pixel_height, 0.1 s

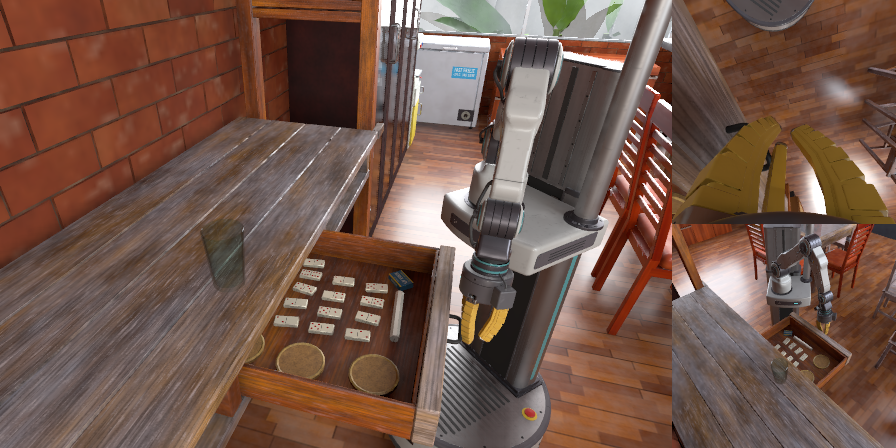R 272 617 616, -5 99 -14, 96 1 -27, 17. Camera 646, 1 51 86, 100 -1 0

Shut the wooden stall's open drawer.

R456331029498501502499
